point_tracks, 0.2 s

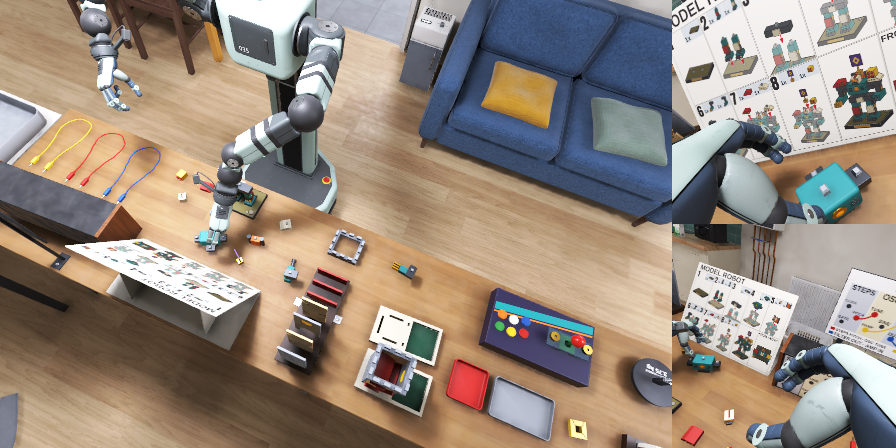R -577 -348 1070, 48 58 66, -40 82 -42, 45, tips 13 10 104, 20 68 105, 5 68 105, -8 34 55. L -376 20 1151, -43 43 79, -7 -89 45, 56, tips 13 -5 105, 20 -74 105, 5 -74 105, -8 -34 55. Base. Camera 1154, 6 -45 -89
0: (91.6, 63.1, 0.990)
1: (137.4, 91.7, 1.083)
2: (122.9, 107.4, 1.056)
3: (0.013, 0.010, 0.104)
4: (0.020, 0.068, 0.105)
5: (0.005, 0.068, 0.105)
6: (-0.008, 0.034, 0.055)
10: (218.3, 211.5, 1.056)
11: (212.1, 218.4, 1.168)
12: (210.1, 240.9, 1.134)
13: (0.013, -0.005, 0.105)
14: (0.020, -0.074, 0.105)
15: (0.005, -0.074, 0.105)
16: (-0.008, -0.034, 0.055)
base: (0.000, 0.000, 0.000)

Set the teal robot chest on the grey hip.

0: (91.6, 63.2, 0.991)
1: (137.3, 91.7, 1.083)
2: (122.8, 107.5, 1.056)
5: (0.005, 0.067, 0.105)
10: (218.0, 213.1, 1.064)
11: (212.0, 219.0, 1.178)
12: (209.8, 243.1, 1.141)
13: (0.013, -0.002, 0.105)
14: (0.020, -0.077, 0.105)
15: (0.005, -0.077, 0.105)
